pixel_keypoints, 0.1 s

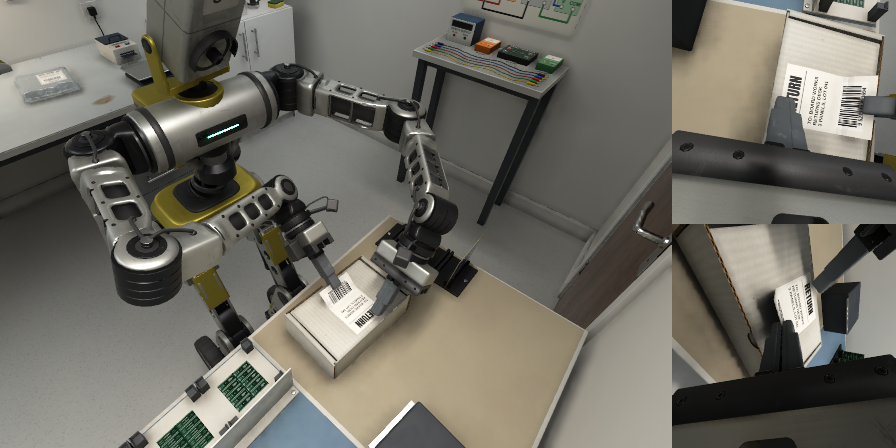R -6 117 750, 52 85 6, 44 -21 -87, 0. L 82 160 711, -45 85 27, -69 -52 51, 0. Base. Camera 707, 3 -70 -72

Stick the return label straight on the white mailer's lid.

R465510502492586511500585493 L572551510538622509544632509 B500500500
